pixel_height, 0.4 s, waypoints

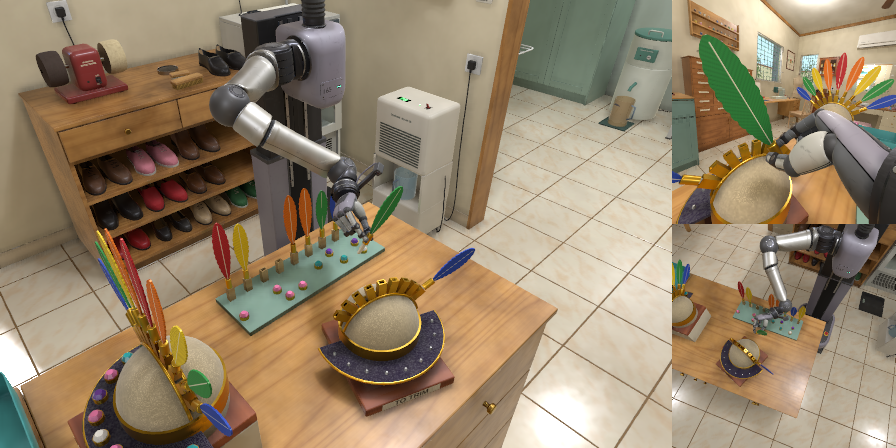R 58 611 800, 51 57 -64, -52 -39 -76, 4, tips 13 26 104, 14 48 105, 6 38 53, -8 36 47. Base. Camera 839, -1 58 81, 100 1 0

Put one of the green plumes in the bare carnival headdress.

R416256206484505516496t501511497i502489496m500499501r500500500 B500500500
